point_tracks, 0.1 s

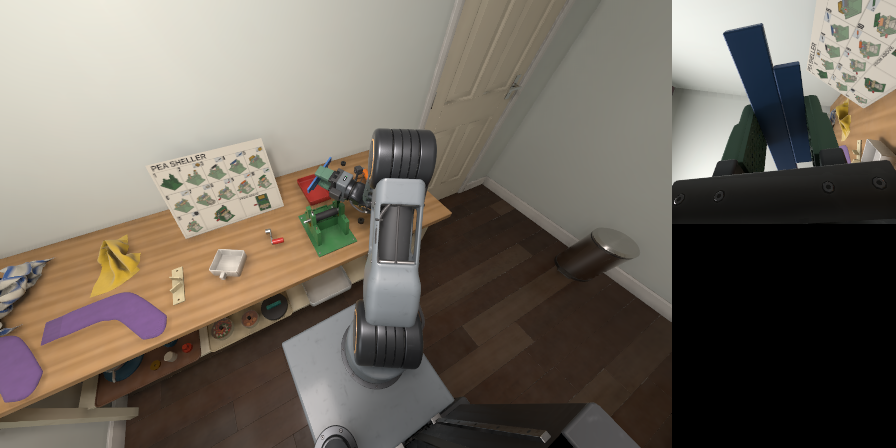R -50 -158 739, -88 -45 16, -4 40 92, 36. Base. Camera 756, 0 -63 -78
0: (352.3, 190.6, 0.719)
1: (319.7, 169.8, 0.713)
2: (320.1, 179.9, 0.764)
base: (0.000, 0.000, 0.000)

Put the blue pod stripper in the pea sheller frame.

0: (350.8, 200.7, 0.715)
1: (321.5, 178.8, 0.730)
2: (321.3, 182.4, 0.748)
base: (0.000, 0.000, -0.001)
